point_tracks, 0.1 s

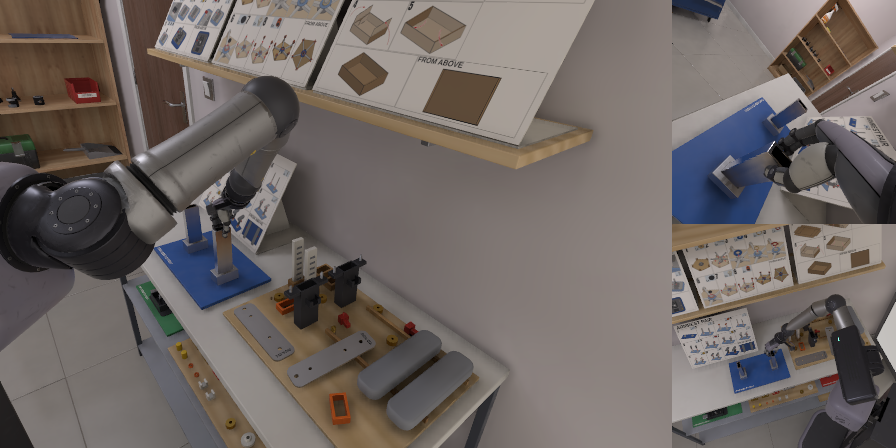R -288 18 986, -11 87 49, -66 -43 62, 15, tips 14 25 104, 19 52 105, 6 52 105, -8 36 47. Base. Camera 655, 5 -88 -47
0: (219.5, 186.8, 0.927)
1: (224.5, 233.0, 0.975)
2: (218.0, 227.0, 0.997)
3: (0.014, 0.025, 0.104)
4: (0.019, 0.052, 0.105)
5: (0.006, 0.052, 0.105)
6: (-0.008, 0.036, 0.047)
base: (0.000, 0.000, 0.000)

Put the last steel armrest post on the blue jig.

0: (217.4, 187.8, 0.931)
1: (221.9, 232.7, 0.982)
2: (218.2, 229.3, 0.995)
3: (0.016, 0.045, 0.097)
4: (0.019, 0.042, 0.101)
5: (0.005, 0.040, 0.099)
